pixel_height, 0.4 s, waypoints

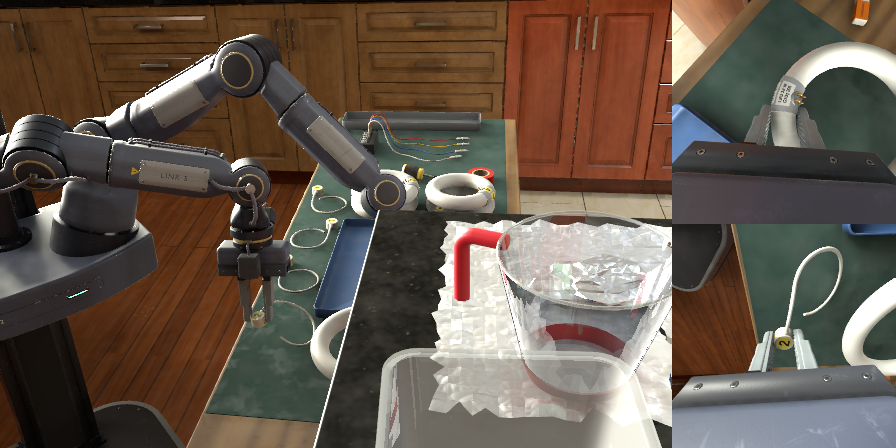R -173 747 1045, -2 98 -22, 99 -1 -11, 24. L 94 775 1026, 23 81 -53, -93 1 -37, 33. Camera 824, -3 49 87, 100 6 0

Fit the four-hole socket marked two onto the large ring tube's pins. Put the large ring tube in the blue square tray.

R255264165512545479476 L395296088492491501467
